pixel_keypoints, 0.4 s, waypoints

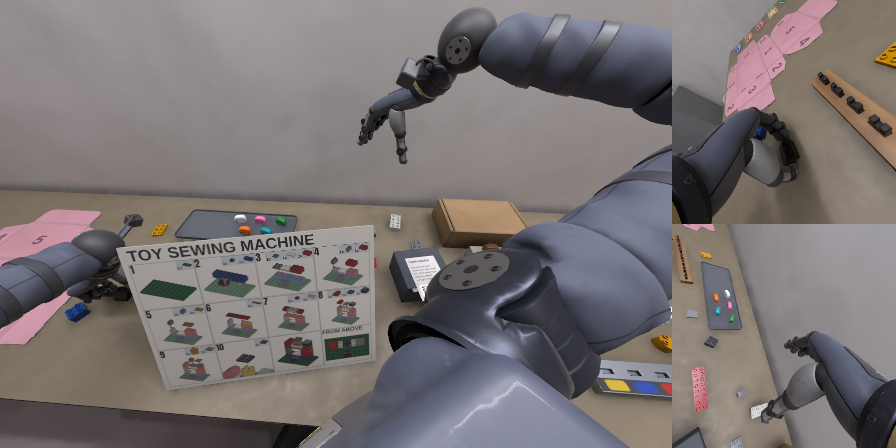R 103 -170 504, 0 70 72, -67 -53 52, 96, tips 15 -12 123, 21 106 124, 4 106 125, -13 107 122, -28 104 102. L -547 168 572, 0 70 72, 100 3 -3, 47, tips 15 -16 124, 23 -78 125, 6 -78 125, -10 -40 66, -21 -39 60. Base. Head -42 46. Camera 549, 0 -70 -72

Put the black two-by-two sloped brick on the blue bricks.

R554297500 L249557500297597501276596500t500495500i500506500m500506500r500500499l500500500 B500500500
